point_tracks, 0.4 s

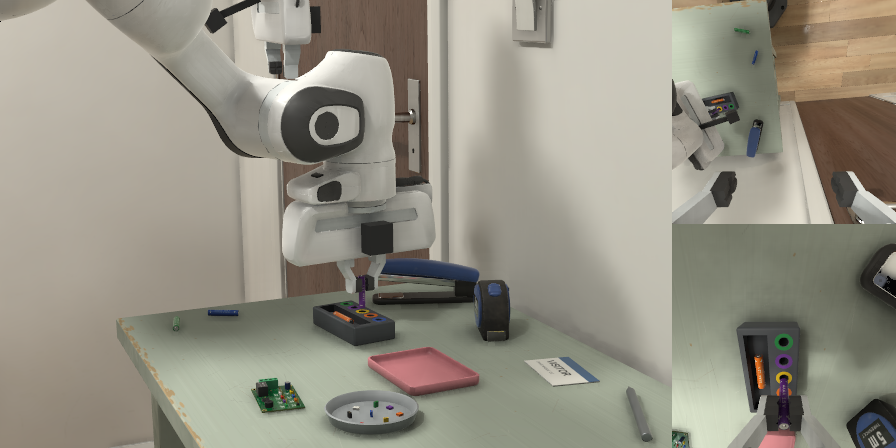R 32 72 1400, 2 98 20, 89 -11 45, 8. L -74 -215 1539, 3 98 20, -27 -19 94, 80. Camera 1217, -3 -98 -20
0: (358.9, 185.7, 1.376)
1: (350.9, 281.9, 1.394)
2: (370.5, 278.8, 1.407)
10: (278.4, -23.0, 1.515)
11: (273.6, 64.3, 1.587)
12: (289.9, 68.4, 1.492)

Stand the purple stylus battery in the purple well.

0: (351.6, 183.1, 1.394)
1: (346.5, 277.7, 1.413)
2: (360.4, 275.5, 1.422)
10: (278.5, -23.0, 1.515)
11: (273.7, 64.4, 1.587)
12: (290.0, 68.4, 1.492)
